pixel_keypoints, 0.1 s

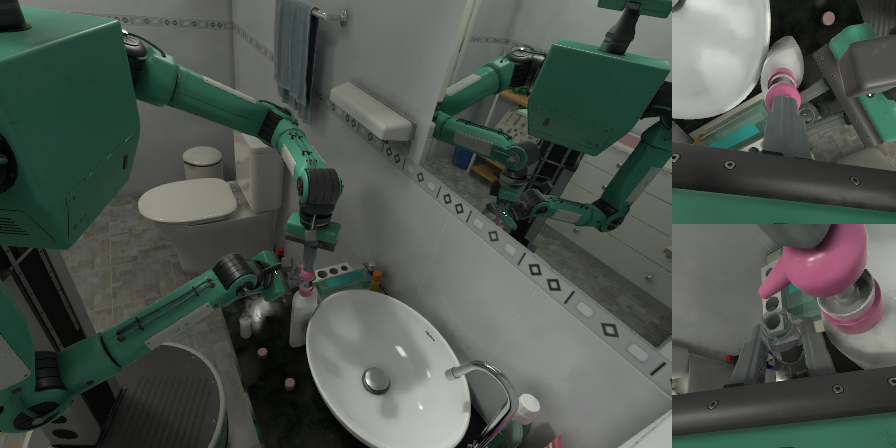R -104 135 927, 52 13 85, 39 85 -37, 30. L -64 97 832, -15 83 54, -96 -24 11, 0. Base. Camera 852, 13 -79 -60

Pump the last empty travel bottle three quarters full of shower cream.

R430578499459565497463587502 L478496501 B500500500
